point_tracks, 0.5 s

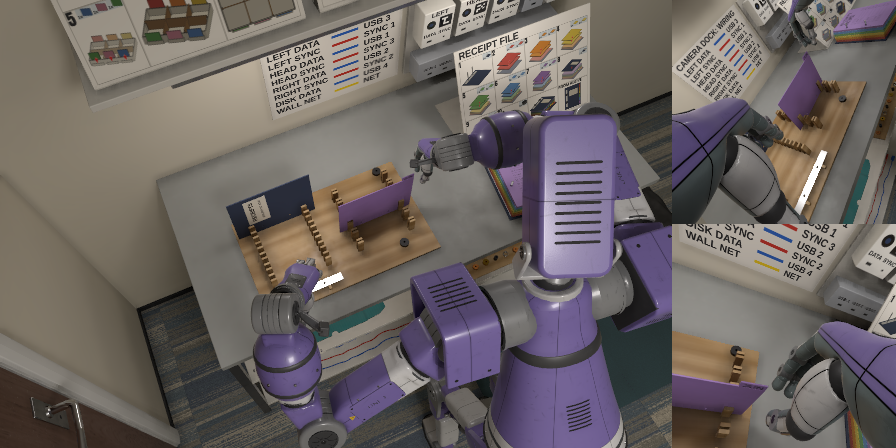R 212 -125 1447, -7 57 82, -9 -82 56, 20, tips 15 29 124, 23 64 125, 7 64 125, -10 40 66. L -55 152 1199, 4 46 89, -23 87 -44, 96, tips 15 12 123, 21 -106 124, 4 -106 125, -13 -107 122. Base. Camera 1432, -4 -46 -89
0: (430.9, 138.7, 1.348)
1: (422.5, 178.4, 1.436)
2: (419.8, 165.8, 1.458)
3: (0.015, 0.029, 0.124)
4: (0.023, 0.064, 0.125)
5: (0.007, 0.064, 0.125)
6: (-0.010, 0.040, 0.066)
10: (303.3, 275.0, 1.093)
11: (300.9, 324.3, 1.174)
12: (315.3, 271.8, 1.225)
13: (0.015, 0.012, 0.123)
14: (0.021, -0.106, 0.124)
15: (0.004, -0.106, 0.125)
16: (-0.013, -0.107, 0.122)
base: (0.000, 0.000, 0.000)

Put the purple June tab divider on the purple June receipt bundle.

0: (384.0, 154.5, 1.345)
1: (381.2, 189.3, 1.442)
2: (374.5, 176.7, 1.459)
3: (0.015, 0.030, 0.125)
10: (303.2, 275.0, 1.093)
11: (300.8, 324.3, 1.174)
12: (315.3, 271.8, 1.225)
